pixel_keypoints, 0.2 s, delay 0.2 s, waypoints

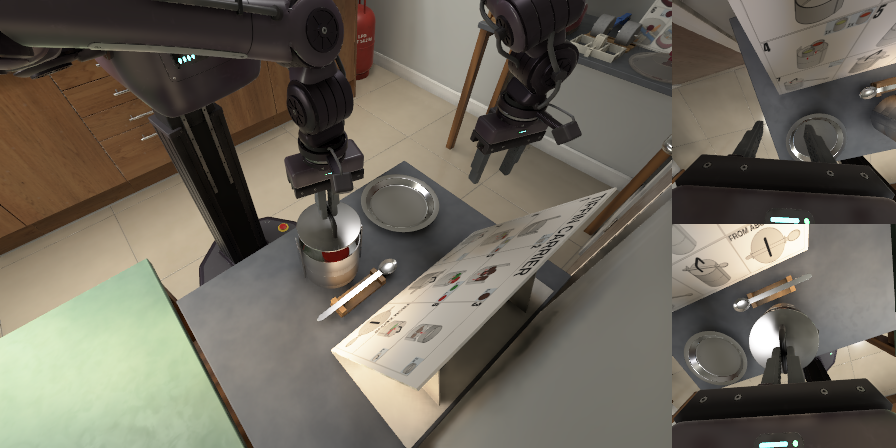R -14 -25 569, 3 62 78, -92 31 -22, 8. L 294 -100 619, 3 62 78, -95 26 -17, 58. Camera 612, -3 -62 -78

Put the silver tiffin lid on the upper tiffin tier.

R488413532496486526487491529 L678338500635428499670413500
